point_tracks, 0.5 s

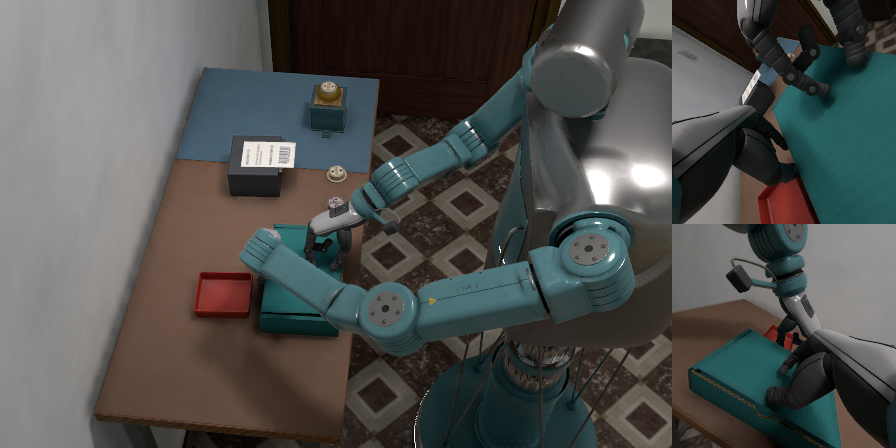R -25 76 1596, -15 83 53, -99 -14 -6, 14, tips 16 26 125, 15 67 126, 6 44 74. L -145 91 1623, -21 61 76, -4 78 -63, 14, tips 15 -26 124, 15 -67 125, 6 -44 74. Base. Camera 2213, 0 -63 -77
0: (331.6, 210.1, 1.532)
1: (331.1, 263.2, 1.597)
2: (313.6, 260.7, 1.595)
3: (0.016, 0.026, 0.125)
4: (0.015, 0.067, 0.126)
5: (0.006, 0.044, 0.074)
10: (270.8, 232.4, 1.531)
11: (260.7, 275.8, 1.612)
12: (262.4, 261.8, 1.634)
13: (0.015, -0.026, 0.124)
14: (0.015, -0.067, 0.125)
15: (0.006, -0.044, 0.074)
base: (0.000, 0.000, 0.000)

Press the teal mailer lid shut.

0: (351.9, 211.7, 1.524)
1: (340.1, 262.5, 1.592)
2: (323.6, 258.4, 1.586)
3: (0.013, 0.027, 0.126)
5: (0.006, 0.044, 0.073)
10: (269.7, 232.8, 1.532)
11: (259.8, 276.2, 1.613)
12: (261.5, 262.2, 1.634)
14: (0.014, -0.067, 0.125)
